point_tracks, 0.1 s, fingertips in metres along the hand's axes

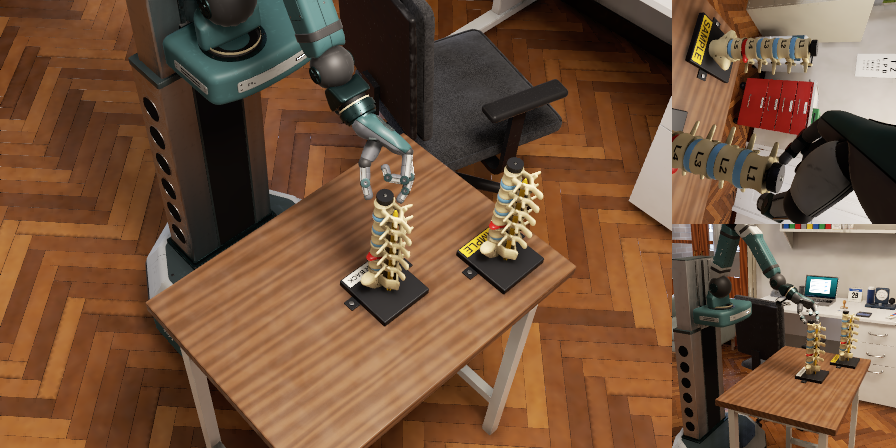R 86 -52 1522, -10 99 9, 99 11 -9, 25, tips 15 19 124, 15 74 125, 6 44 74. Base. Camera 2183, 0 -63 -78
0: (391.9, 124.0, 1.511)
1: (371.5, 191.8, 1.524)
2: (397.1, 194.6, 1.520)
3 thumb: (0.015, 0.019, 0.124)
4 index: (0.015, 0.074, 0.125)
5 middle: (0.006, 0.044, 0.074)
base: (0.000, 0.000, 0.000)

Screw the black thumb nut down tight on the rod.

0: (392.0, 124.0, 1.511)
1: (372.8, 191.9, 1.523)
2: (395.8, 194.5, 1.520)
3 thumb: (0.015, 0.024, 0.124)
4 index: (0.015, 0.070, 0.125)
5 middle: (0.006, 0.043, 0.074)
